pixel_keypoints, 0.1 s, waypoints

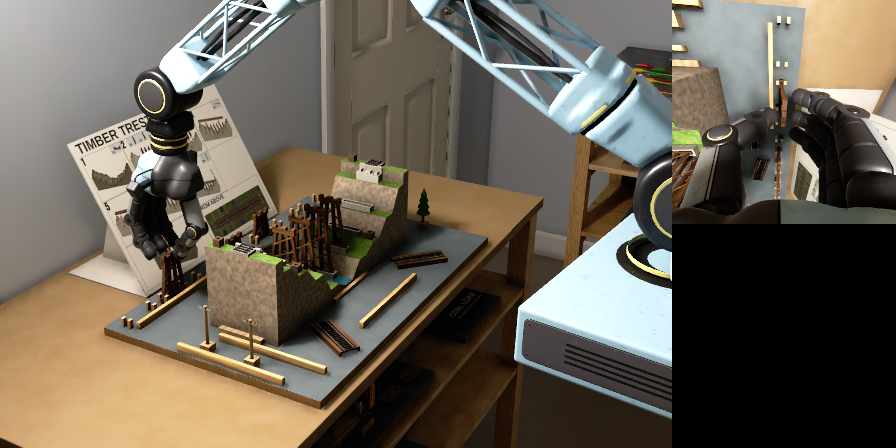R -283 34 1640, -7 89 46, -86 -29 43, 18, tips 0 -22 176, 30 18 178, 0 19 178, -30 19 178. Base. Camera 834, -1 -91 -42

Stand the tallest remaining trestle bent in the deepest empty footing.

R334440502343539502326529502t500500500i500501499m500500500r500500499 B500500500
